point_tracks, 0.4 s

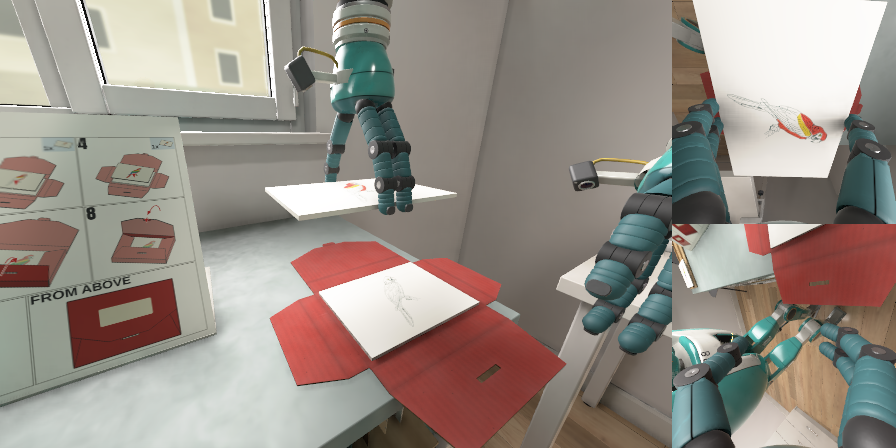R 210 61 181, -61 79 -3, 66 54 52, 80, tips 0 -49 146, 12 48 147, -12 48 147. L 26 -47 304, 0 94 34, -45 -30 84, 126, tips 0 77 144, 12 -76 145, -12 -76 146. Base. Head 0 20. Camera 969, 0 -94 -34
0: (704.1, 179.8, 0.185)
1: (608.7, 276.3, 0.155)
2: (617.0, 325.3, 0.207)
3: (0.000, -0.049, 0.146)
4: (0.012, 0.048, 0.147)
5: (-0.012, 0.048, 0.147)
10: (359.0, 77.3, 0.264)
11: (330.6, 177.5, 0.366)
12: (393.2, 198.1, 0.243)
13: (0.000, 0.077, 0.144)
14: (0.012, -0.076, 0.145)
15: (-0.012, -0.076, 0.146)
base: (0.000, 0.000, 0.000)
head: (0.002, 0.348)

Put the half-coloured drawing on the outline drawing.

0: (704.4, 179.9, 0.185)
1: (608.8, 276.1, 0.155)
2: (617.0, 325.3, 0.207)
5: (-0.012, 0.049, 0.147)
10: (388.7, 158.5, 0.297)
11: (354.4, 230.2, 0.396)
12: (420.4, 270.0, 0.279)
13: (0.000, 0.066, 0.148)
14: (0.012, -0.070, 0.147)
15: (-0.012, -0.066, 0.149)
